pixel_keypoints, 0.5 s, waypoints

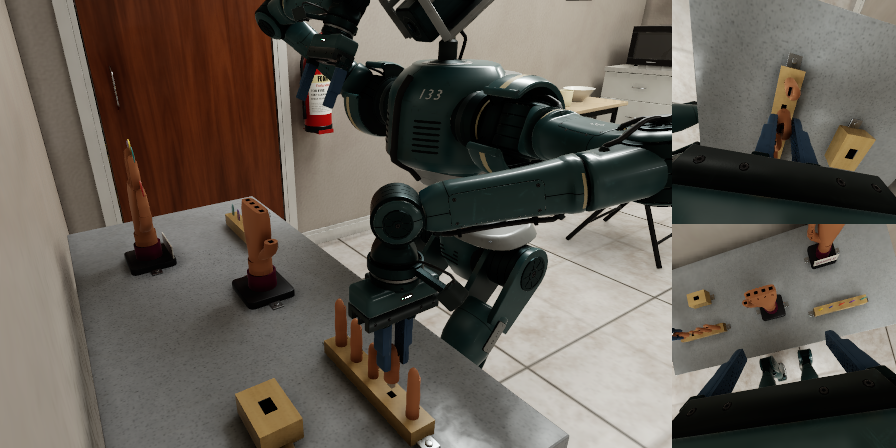R -42 -254 944, -35 92 17, -49 -33 81, 110. L 77 179 636, 3 92 40, -86 22 -47, 19. Base. Camera 510, -3 -92 -40

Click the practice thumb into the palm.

R499222500 L522478538517600542529593528 B500500500
